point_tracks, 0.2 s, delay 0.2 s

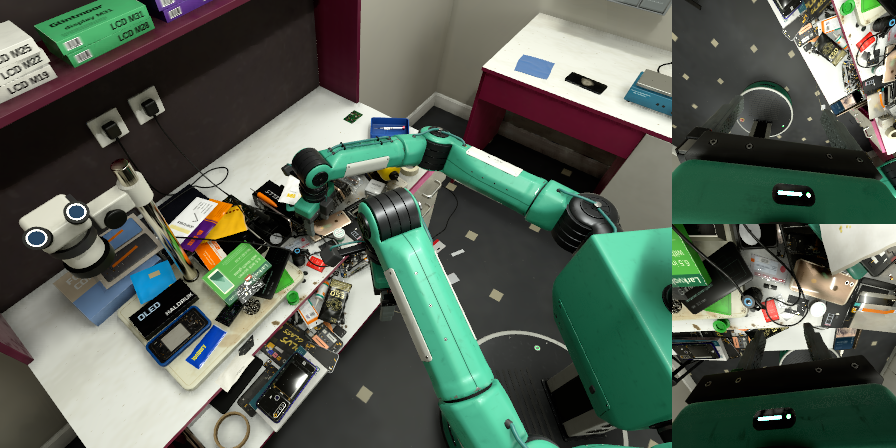R -49 -2 1063, 3 60 80, 54 -69 49, 54. L 83 114 741, 3 60 80, -9 -80 60, 110. Camera 1089, -3 -60 -80
0: (313.3, 192.8, 0.967)
1: (308.7, 232.1, 1.045)
2: (324.4, 213.0, 1.081)
10: (384.0, 249.1, 0.645)
11: (374.5, 254.8, 0.780)
12: (385.4, 317.2, 0.702)

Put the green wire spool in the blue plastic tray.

0: (295.4, 229.0, 0.929)
1: (291.0, 266.2, 1.009)
2: (309.7, 246.3, 1.043)
10: (384.2, 249.0, 0.645)
11: (374.7, 254.6, 0.780)
12: (385.5, 317.1, 0.702)
